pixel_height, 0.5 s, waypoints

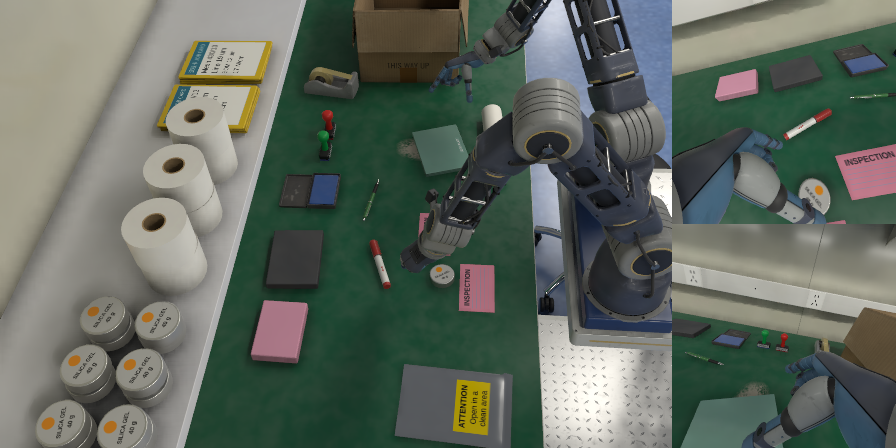R 163 1225 1446, -30 78 -54, -90 -5 43, 61, tips 13 -11 103, 13 89 104, 5 36 62, -9 33 56. L 59 1251 963, 29 81 51, 87 -45 21, 61, tips 13 11 103, 13 -89 104, 5 -37 63, -9 -33 56. Camera 1370, -8 76 65, 99 10 0

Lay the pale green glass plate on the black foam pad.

R437102095524462494499t500500500i501500500m500500500r500500500 L422192093474507525501t500500500i501500500m500500500r500500500
